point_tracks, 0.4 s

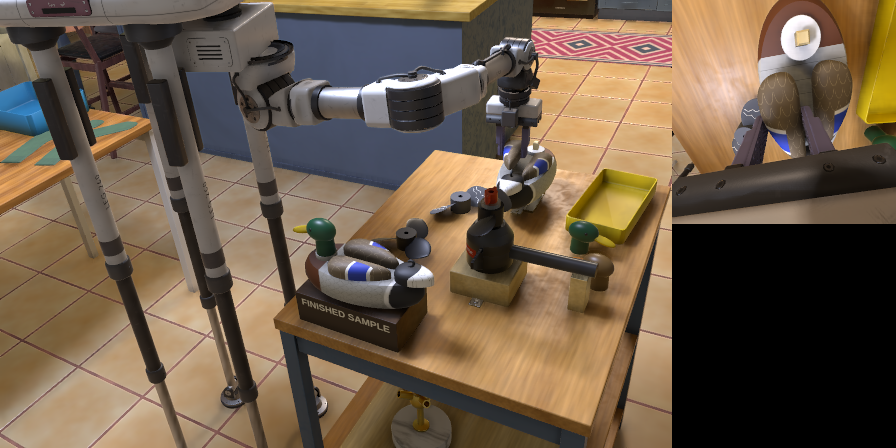R 401 -167 1462, 11 84 53, 88 16 -44, 41. Base. Camera 1635, -11 -84 -53
0: (513.3, 99.8, 1.398)
1: (498.2, 148.0, 1.476)
2: (525.2, 151.0, 1.449)
base: (0.000, 0.000, 0.000)

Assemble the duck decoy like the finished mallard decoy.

0: (513.8, 105.7, 1.406)
1: (500.9, 153.6, 1.482)
2: (523.3, 156.1, 1.459)
